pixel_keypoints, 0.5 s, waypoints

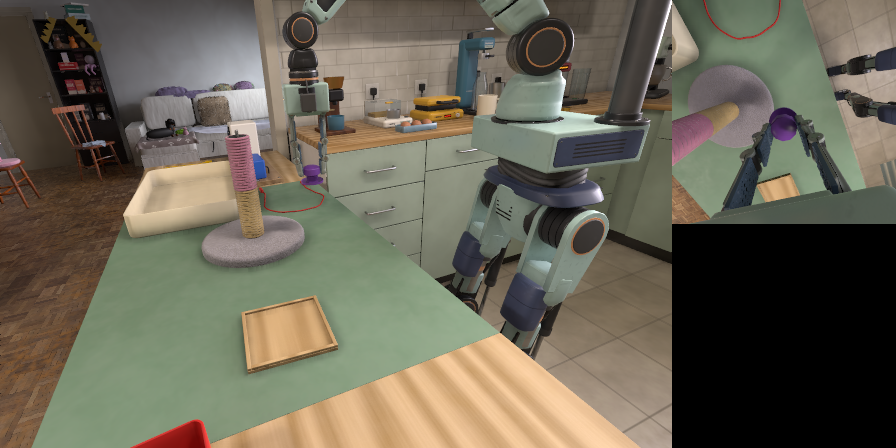R -59 -139 834, 5 91 42, 98 -14 17, 40. Base. Camera 409, -5 -91 -41

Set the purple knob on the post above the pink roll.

R447257439445346429461341456
